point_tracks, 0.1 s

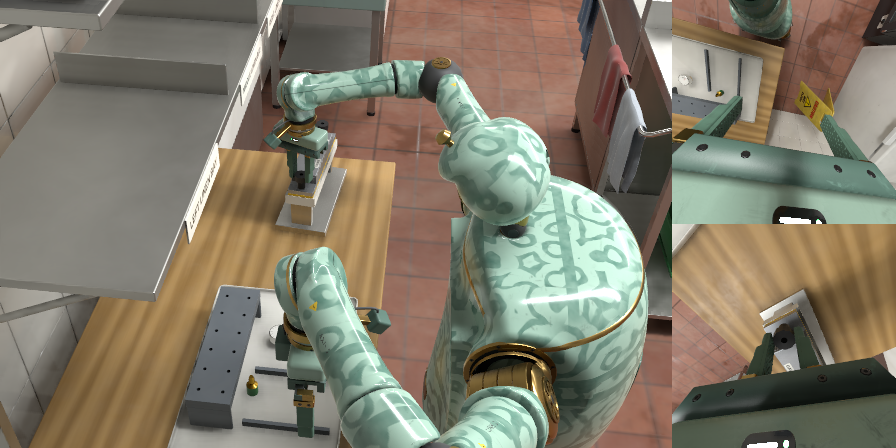R -77 -111 1729, -1 75 66, -89 -31 34, 29. L -32 227 1059, -2 76 66, -11 65 -75, 110. Base. Camera 1221, 2 -75 -66
0: (299.1, 127.7, 1.650)
1: (309.7, 176.1, 1.721)
2: (290.5, 169.7, 1.738)
10: (310.7, 331.8, 0.980)
11: (304.5, 431.2, 1.010)
12: (317.1, 353.3, 1.108)
base: (0.000, 0.000, 0.000)

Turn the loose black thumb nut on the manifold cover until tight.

0: (299.5, 128.1, 1.650)
1: (312.2, 177.2, 1.719)
2: (288.7, 169.4, 1.739)
10: (310.9, 332.1, 0.980)
11: (304.7, 431.5, 1.010)
12: (317.3, 353.6, 1.107)
